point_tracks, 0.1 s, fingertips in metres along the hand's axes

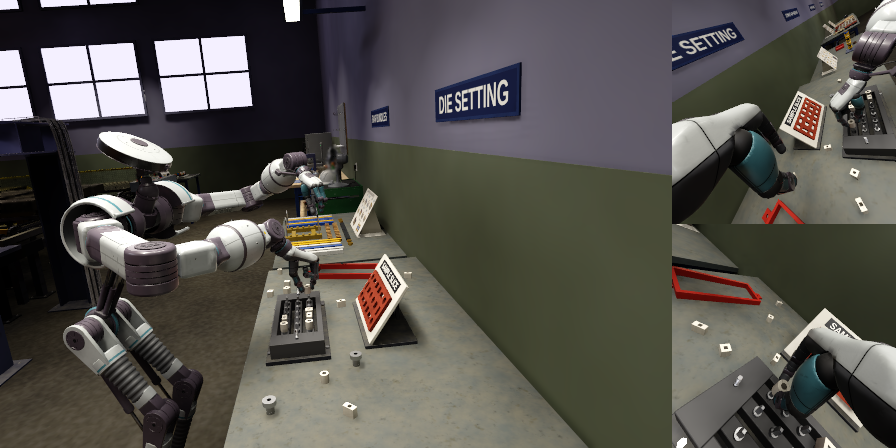R -102 220 1493, 12 96 24, 90 -20 38, 8, tips 21 36 153, 24 74 155, 9 56 78. L -80 -61 1733, 20 98 6, -61 8 79, 22, tips 22 -28 154, 22 -88 155, 9 -55 93. Base. Camera 1497, -8 -97 -22
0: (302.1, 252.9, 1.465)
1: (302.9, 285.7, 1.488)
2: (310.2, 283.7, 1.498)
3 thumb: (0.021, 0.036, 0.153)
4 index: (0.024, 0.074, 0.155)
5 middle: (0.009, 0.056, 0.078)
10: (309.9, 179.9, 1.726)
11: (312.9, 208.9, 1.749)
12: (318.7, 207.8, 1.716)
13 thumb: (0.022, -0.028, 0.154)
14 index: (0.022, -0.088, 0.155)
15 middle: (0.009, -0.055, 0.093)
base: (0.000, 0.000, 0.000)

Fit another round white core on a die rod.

0: (302.5, 253.6, 1.466)
1: (304.4, 286.1, 1.490)
2: (309.6, 284.7, 1.498)
3 thumb: (0.022, 0.050, 0.150)
4 index: (0.026, 0.061, 0.151)
5 middle: (0.009, 0.056, 0.079)
10: (309.9, 179.9, 1.725)
11: (312.9, 208.9, 1.749)
12: (318.7, 207.8, 1.716)
